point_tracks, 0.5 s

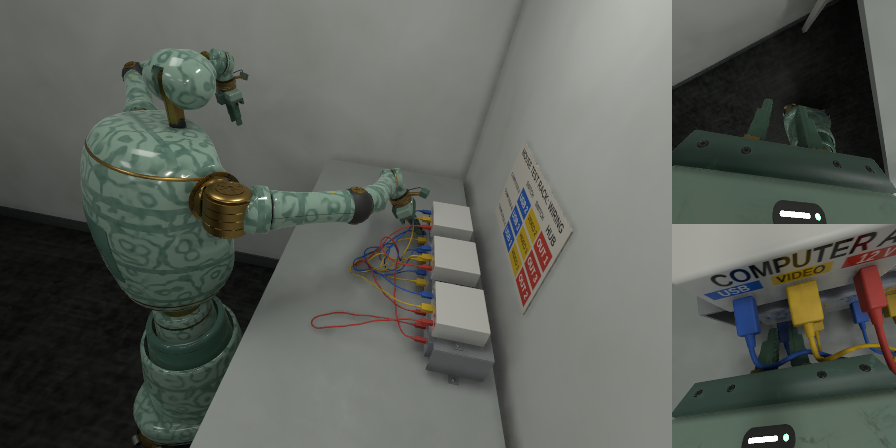R 283 18 1257, 52 75 41, -19 57 -80, 15. L -371 -387 1361, 6 72 69, 66 49 -57, 33. Base. Camera 793, 7 -79 -60
0: (402.1, 201.2, 1.207)
1: (417.6, 225.3, 1.271)
2: (417.5, 231.2, 1.243)
10: (226.5, 87.3, 1.278)
11: (238.7, 121.1, 1.346)
12: (231.5, 116.4, 1.376)
base: (0.000, 0.000, 0.000)

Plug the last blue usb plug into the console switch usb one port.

0: (405.7, 201.9, 1.205)
1: (421.5, 227.1, 1.263)
2: (421.4, 230.5, 1.247)
10: (226.7, 87.4, 1.278)
11: (238.9, 121.2, 1.346)
12: (231.7, 116.5, 1.376)
